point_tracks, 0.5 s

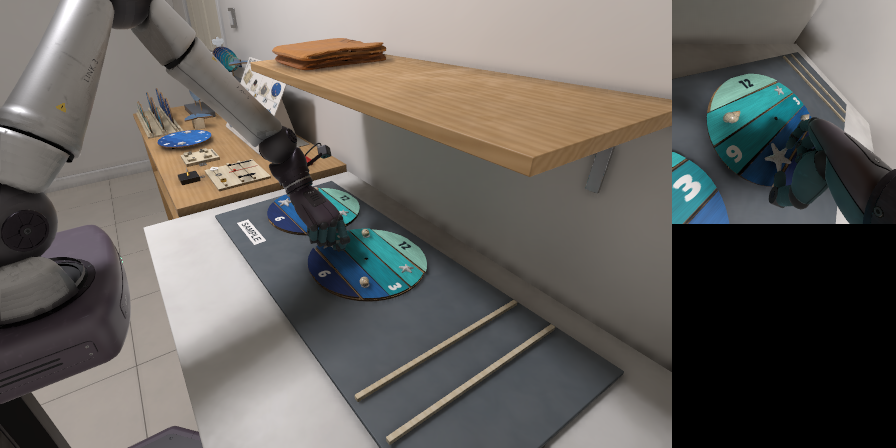R -18 49 817, 5 86 51, 70 34 -63, 23, tips 16 21 107, 17 72 108, 7 45 63, -10 43 56, -22 42 51. Base. Camera 492, -4 -86 -52
0: (323.0, 195.7, 0.755)
1: (319.7, 242.1, 0.830)
2: (333.4, 249.6, 0.803)
3: (0.016, 0.021, 0.107)
4: (0.017, 0.072, 0.108)
5: (0.007, 0.045, 0.063)
6: (-0.010, 0.043, 0.056)
7: (-0.022, 0.042, 0.051)
base: (0.000, 0.000, 0.000)

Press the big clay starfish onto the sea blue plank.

0: (323.9, 203.9, 0.763)
1: (323.0, 250.2, 0.834)
2: (331.5, 255.4, 0.817)
3: (0.017, 0.028, 0.105)
4: (0.017, 0.065, 0.106)
5: (0.007, 0.045, 0.062)
7: (-0.021, 0.042, 0.051)
